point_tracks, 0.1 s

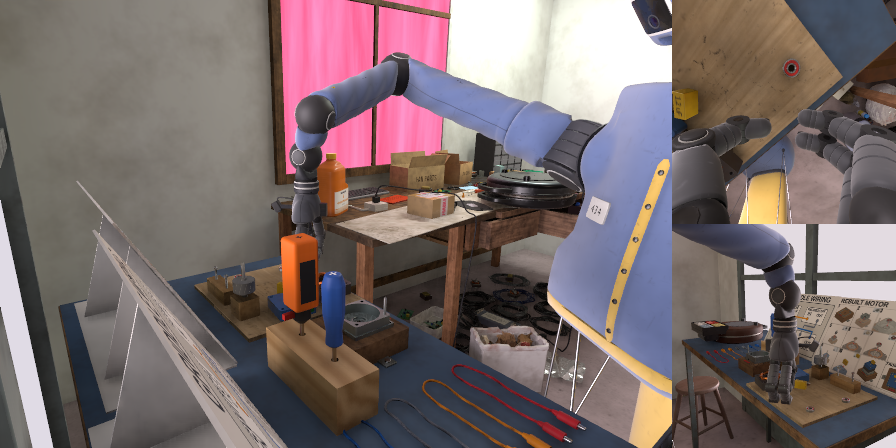R -70 95 1049, 0 97 26, 21 -26 94, 29, tips 0 -27 158, 15 25 160, -15 25 160. Base. Camera 401, 0 -97 -26
0: (306.0, 214.5, 1.018)
1: (304.2, 264.8, 1.026)
2: (309.6, 258.0, 1.072)
3: (0.000, -0.027, 0.158)
4: (0.015, 0.025, 0.160)
5: (-0.015, 0.025, 0.160)
base: (0.000, 0.000, 0.000)

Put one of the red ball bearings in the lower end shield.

0: (306.0, 214.6, 1.018)
1: (304.1, 264.8, 1.026)
2: (309.5, 258.1, 1.072)
3: (0.000, -0.026, 0.158)
